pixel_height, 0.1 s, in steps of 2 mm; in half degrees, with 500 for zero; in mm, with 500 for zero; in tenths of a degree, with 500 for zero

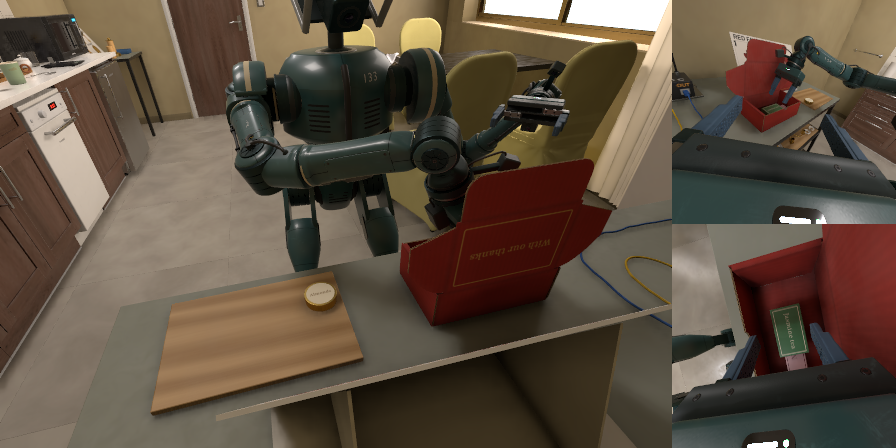R 215 366 461, 41 91 10, 23 0 -97, 71. L 389 249 709, -58 7 -81, -82 1 58, 110. Base. Camera 1241, -3 56 83, 100 4 0

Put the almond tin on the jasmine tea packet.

R449235448500508500511 L523124496 B500500500
